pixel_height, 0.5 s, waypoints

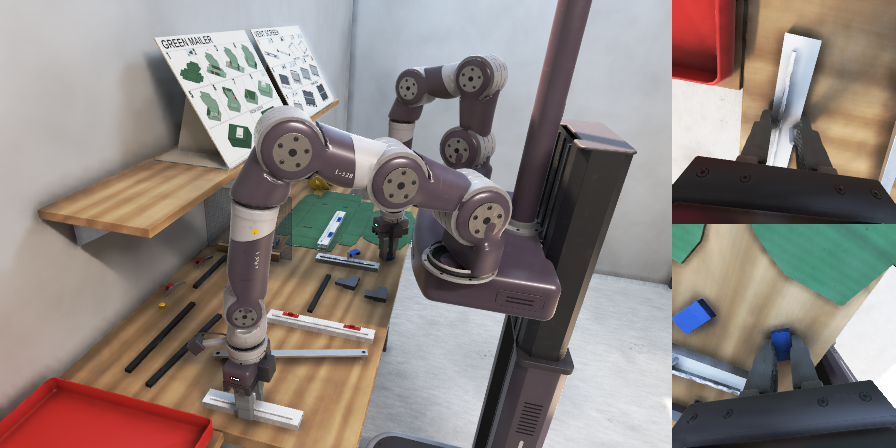R 182 667 1169, -1 100 0, 93 1 38, 20. L -129 661 593, 1 100 0, 25 0 97, 31. Base. Camera 681, 2 44 90, 100 -4 0

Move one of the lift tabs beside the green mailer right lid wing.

R386254014499500499514 L250404017500500500514 B500500500
